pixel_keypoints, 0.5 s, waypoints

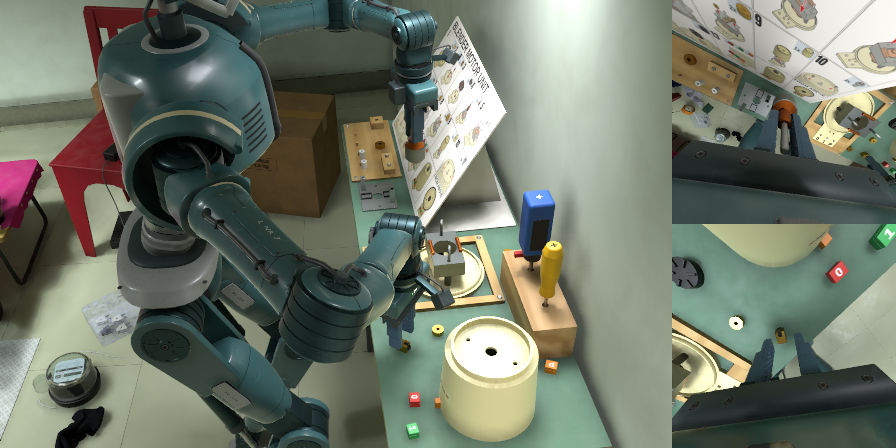R 107 178 1181, 7 78 63, -54 56 -63, 30. L 150 -175 1384, 7 77 63, 33 58 -74, 17. Base. Camera 1734, -7 -77 -63

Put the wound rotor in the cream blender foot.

R563581500 L606343379607438390603429382 B500500500
